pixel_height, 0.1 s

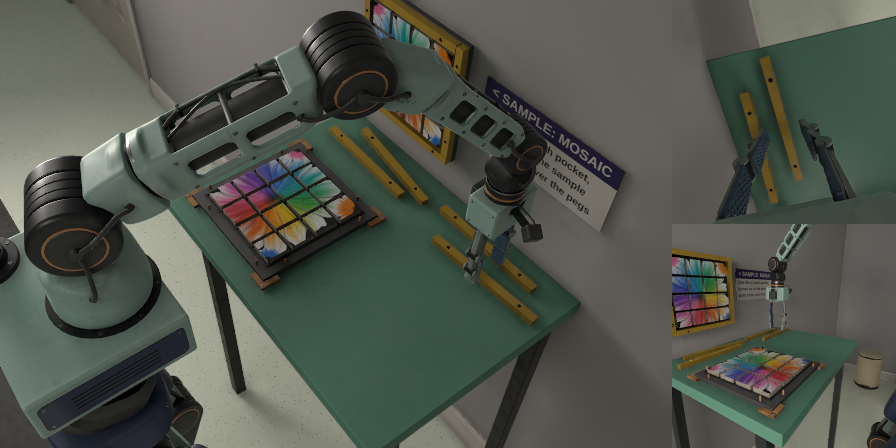R 261 984 769, 0 100 0, -77 0 -64, 54. Base. Camera 1035, 0 75 66, 100 0 0

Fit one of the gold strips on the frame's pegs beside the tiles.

R484266040500499500470 B500500500
